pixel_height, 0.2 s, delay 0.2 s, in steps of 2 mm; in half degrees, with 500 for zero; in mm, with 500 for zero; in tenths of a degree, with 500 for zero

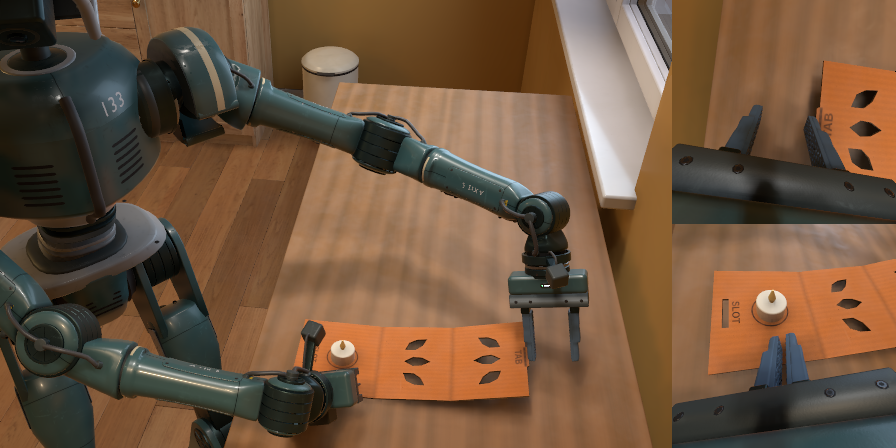R 0 857 732, 33 61 72, 93 -32 -16, 7. L 317 818 750, 10 85 -51, -94 25 24, 51. Base. Camera 1717, -1 61 79, 100 1 0

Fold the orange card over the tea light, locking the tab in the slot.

R340384425498501501502 L547335464479487505502 B500500500
